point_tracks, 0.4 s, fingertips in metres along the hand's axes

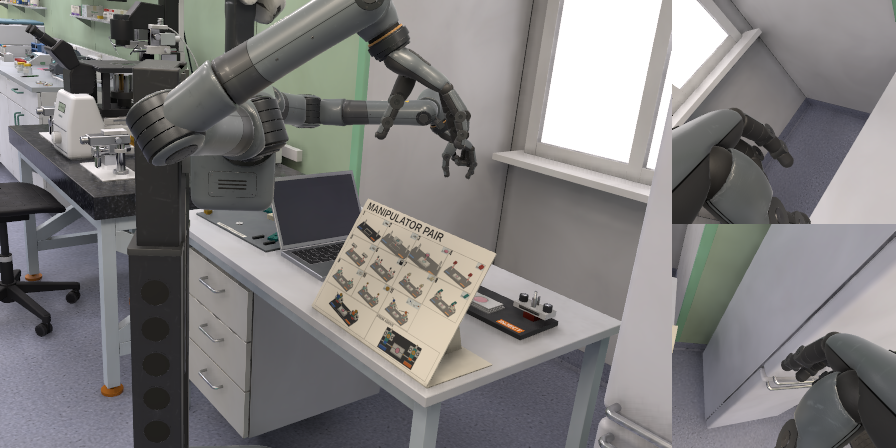R 131 -140 1055, -7 95 31, 99 9 -5, 96, tips 17 -13 122, 29 106 123, 6 107 125, -18 107 121. L 355 -150 1974, -8 95 31, -98 -2 -20, 28, tips 17 -16 124, 26 -77 125, 6 -44 75, -13 -40 67. Base. Camera 715, 7 -95 -31
0: (427.7, 55.0, 1.018)
1: (381.9, 130.6, 1.058)
2: (456.1, 136.8, 1.053)
3 thumb: (0.017, -0.013, 0.122)
4 index: (0.029, 0.106, 0.123)
5 middle: (0.006, 0.107, 0.125)
6 ring: (-0.018, 0.107, 0.121)
10: (462.0, 131.1, 1.937)
11: (448.5, 171.5, 1.969)
12: (464.1, 172.1, 1.979)
13 thumb: (0.017, -0.016, 0.124)
14 index: (0.026, -0.077, 0.125)
15 middle: (0.006, -0.044, 0.075)
16 ring: (-0.013, -0.040, 0.067)
base: (0.000, 0.000, 0.000)

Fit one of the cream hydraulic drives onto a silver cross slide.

0: (427.8, 55.1, 1.018)
1: (382.0, 130.7, 1.058)
2: (456.2, 136.9, 1.053)
4 index: (0.029, 0.106, 0.124)
10: (461.9, 131.1, 1.937)
11: (448.5, 171.5, 1.969)
12: (464.0, 172.0, 1.978)
13 thumb: (0.017, -0.015, 0.123)
16 ring: (-0.013, -0.040, 0.068)
base: (0.000, 0.000, 0.240)
